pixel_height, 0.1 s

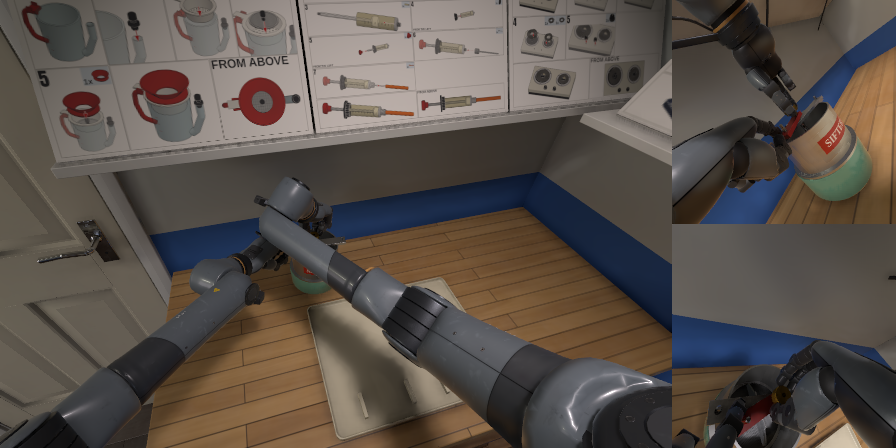R -58 570 612, -2 100 0, 46 1 89, 23, tips 16 28 123, 25 68 125, 6 66 124, -13 41 62. L -146 623 558, 21 88 41, -40 47 -79, 0, tips 35 -77 94, 30 -110 121, 6 -40 65, -13 -37 60. Base. Camera 742, 0 66 75, 100 0 0

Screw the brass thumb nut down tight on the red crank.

R313233172501452500504t500497500i500501500m500501500r500500500 L279265110497500502500t500500500i499514504m500500500r500500500 B500500500
